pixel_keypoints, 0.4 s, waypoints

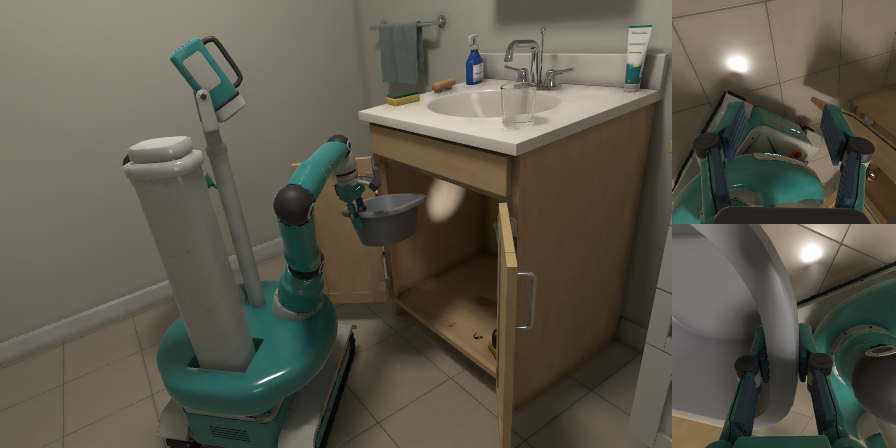R 74 -7 1318, 29 87 39, -59 48 -65, 19. L -473 -82 1781, 42 74 52, 84 -53 7, 65. Camera 1185, -14 -89 -43

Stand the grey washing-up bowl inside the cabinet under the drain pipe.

R541479568554527556550532569 L365433500391460500373476500
